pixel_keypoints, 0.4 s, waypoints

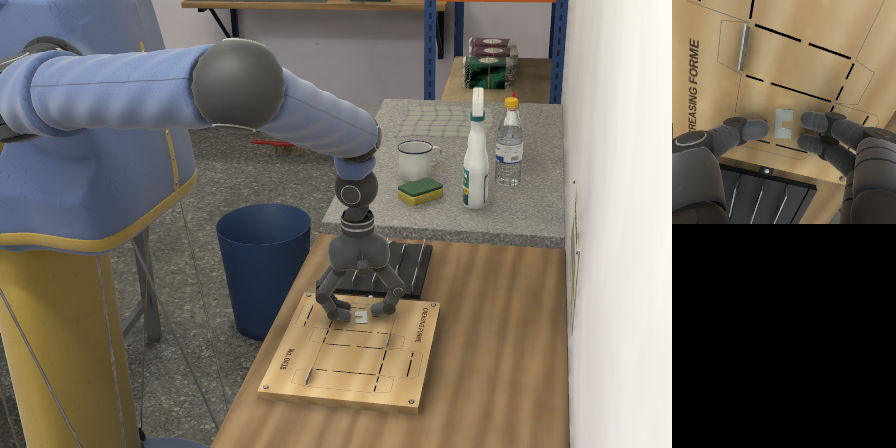R 47 170 1727, 4 90 44, -100 5 0, 35, tips 0 -29 159, 15 28 160, -15 28 160. Base. Camera 936, -4 -90 -44

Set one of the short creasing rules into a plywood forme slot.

R522555501539636501507638501t500500500i500500500m500500500 B500500500
